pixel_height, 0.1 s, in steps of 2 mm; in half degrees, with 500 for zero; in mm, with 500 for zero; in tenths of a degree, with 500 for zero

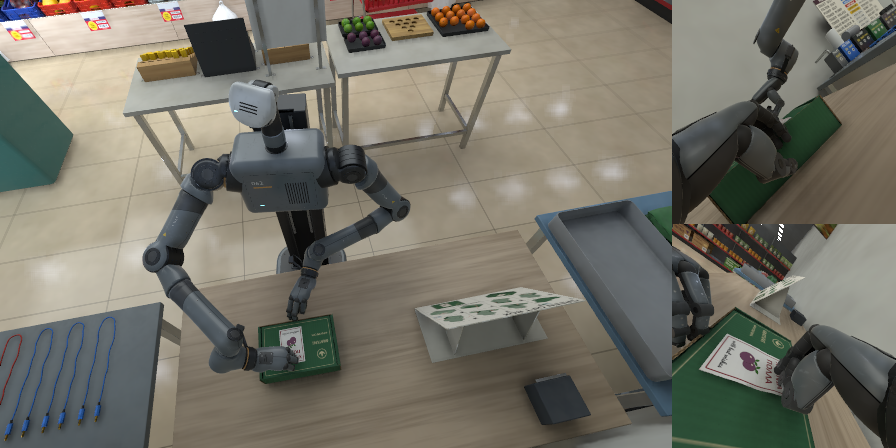R -186 1105 215, 35 93 4, 94 -35 -3, 0, tips 24 44 80, 24 53 126, 6 44 75, -13 40 67. L -188 1141 374, -17 77 -61, 21 64 74, 26, tips 17 -26 123, 25 -68 125, 6 -67 125, -13 -40 66. Base. Camera 1975, -3 83 55, 100 4 0

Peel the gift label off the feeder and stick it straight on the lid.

R290353430501500501500t501500500i501505501m500500500r500500500 L294313417500500500501t500500500i500500500m500500500r500500500 B500500500
